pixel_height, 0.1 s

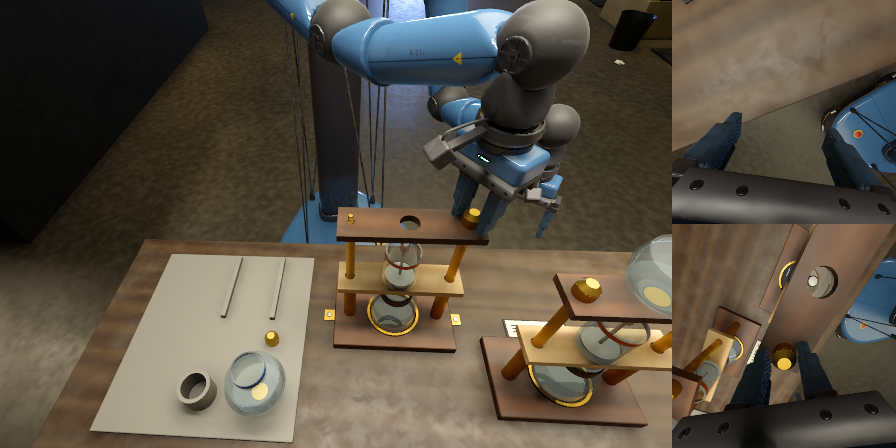R 183 353 338, 0 100 0, -55 0 83, 33. L 380 569 525, 1 100 -9, -80 6 60, 94. Base. Camera 648, -2 74 68, 100 2 0

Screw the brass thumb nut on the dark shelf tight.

R473215294500490500481 L514220079 B500500500
